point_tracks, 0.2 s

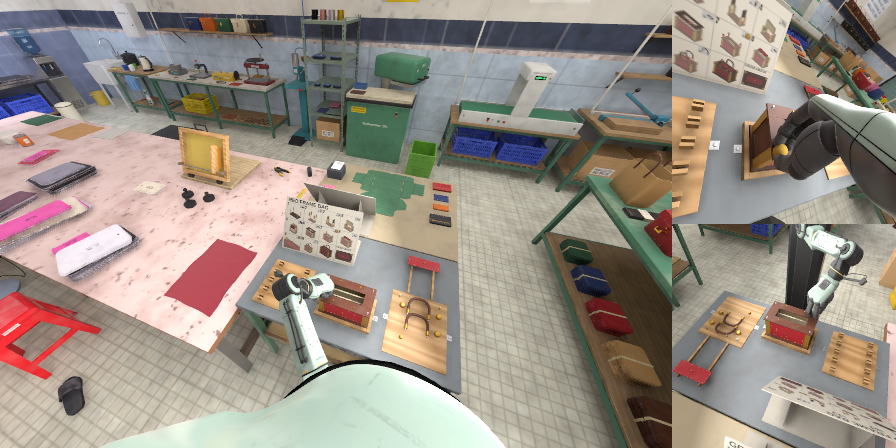R -66 288 914, 0 69 72, 79 -44 43, 15, tips 16 38 148, 31 71 149, 8 73 150, -13 52 67. Base. Head 23 46. Camera 1011, 0 -70 -72
0: (317.2, 278.6, 0.827)
1: (315.3, 296.2, 0.907)
2: (322.2, 291.2, 0.921)
3: (0.016, 0.038, 0.148)
4: (0.031, 0.071, 0.149)
5: (0.008, 0.073, 0.150)
6: (-0.013, 0.052, 0.067)
base: (0.000, 0.000, 0.000)
head: (0.401, 0.798)

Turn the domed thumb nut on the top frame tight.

0: (317.5, 278.3, 0.828)
1: (316.6, 294.4, 0.912)
2: (321.5, 293.0, 0.916)
3: (0.021, 0.056, 0.143)
4: (0.029, 0.063, 0.147)
5: (0.007, 0.063, 0.146)
6: (-0.014, 0.051, 0.067)
